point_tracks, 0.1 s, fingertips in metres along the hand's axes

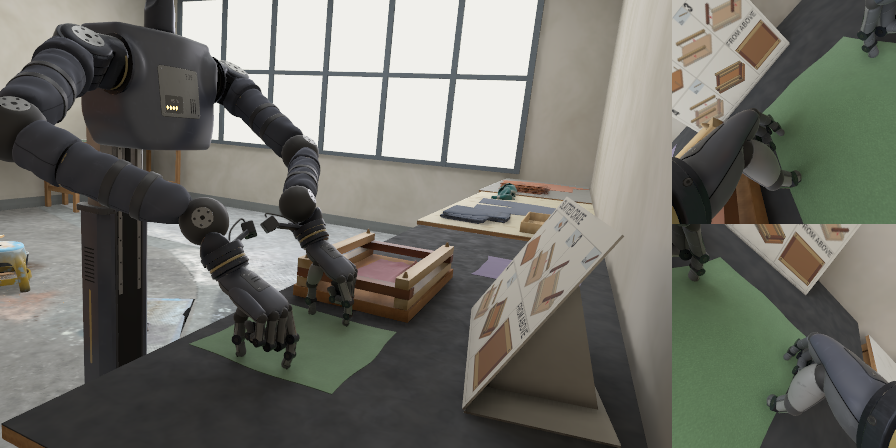R -111 199 753, -8 98 19, 93 14 -34, 41, tips 15 8 124, 15 86 125, 7 44 74, -10 41 66, -21 39 59. L -14 171 939, -8 98 19, -82 -17 54, 41, tips 15 -8 125, 15 -86 125, 6 -43 74, -10 -40 66, -21 -39 59. Base. Camera 1160, 8 -98 -19
0: (267.1, 278.1, 0.731)
1: (245.3, 348.6, 0.764)
2: (280.6, 357.8, 0.743)
3 thumb: (0.015, 0.008, 0.124)
4 index: (0.015, 0.086, 0.125)
5 middle: (0.007, 0.044, 0.074)
6 ring: (-0.010, 0.041, 0.066)
7 little: (-0.021, 0.039, 0.059)
10: (332.5, 251.7, 0.916)
11: (314.8, 308.3, 0.955)
12: (341.0, 316.9, 0.922)
13 thumb: (0.015, -0.008, 0.125)
14 index: (0.015, -0.086, 0.125)
15 middle: (0.006, -0.043, 0.074)
16 ring: (-0.010, -0.040, 0.066)
17 little: (-0.021, -0.039, 0.059)
base: (0.000, 0.000, 0.000)

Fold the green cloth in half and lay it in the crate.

0: (267.6, 283.0, 0.731)
1: (245.1, 352.9, 0.765)
2: (280.7, 362.6, 0.744)
3 thumb: (0.015, 0.007, 0.124)
4 index: (0.015, 0.085, 0.125)
5 middle: (0.007, 0.044, 0.073)
7 little: (-0.022, 0.039, 0.059)
10: (332.6, 255.5, 0.917)
11: (314.8, 311.7, 0.957)
12: (340.9, 320.6, 0.924)
17 little: (-0.021, -0.039, 0.058)
